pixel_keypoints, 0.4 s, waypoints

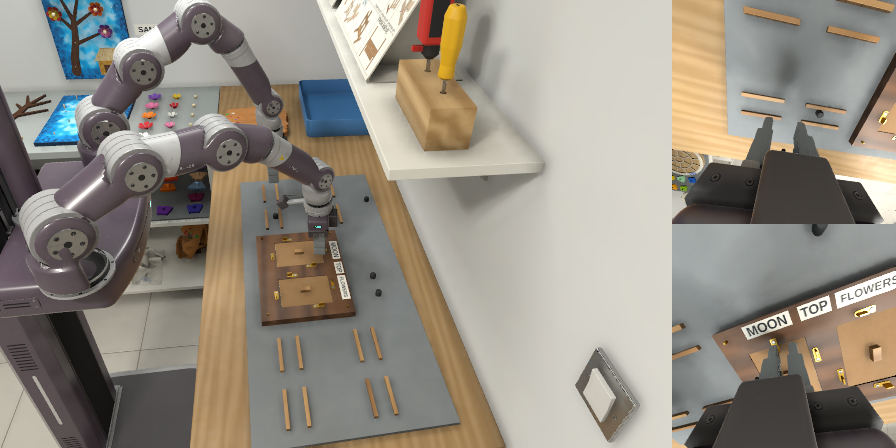R -41 59 1298, 1 77 64, -1 64 -77, 14. L -181 -142 1450, -2 78 62, 17 62 -77, 32. Base. Camera 1709, 3 -78 -62

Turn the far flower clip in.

R489495462494546461485556465 L434370500 B500500500
